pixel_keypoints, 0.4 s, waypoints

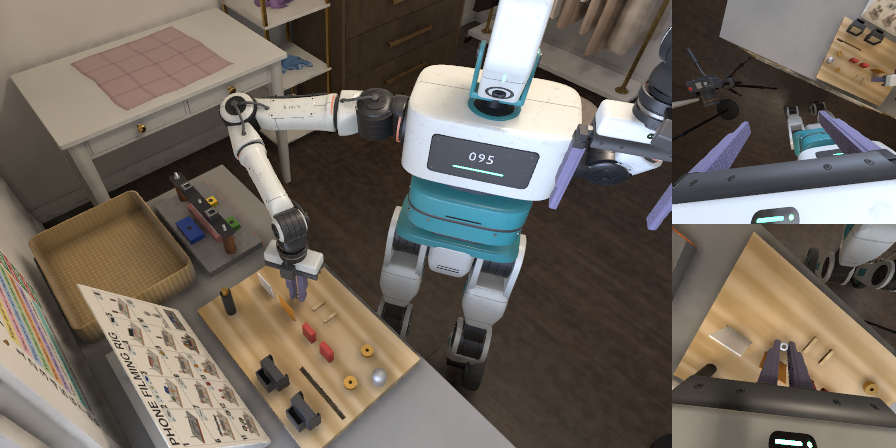R -95 176 1182, 1 67 74, 94 25 -24, 14. L 403 -23 708, 1 67 75, -95 -23 22, 128. Base. Camera 1052, -1 -67 -75

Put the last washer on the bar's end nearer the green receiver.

R439518478439562480449567481 L802382500
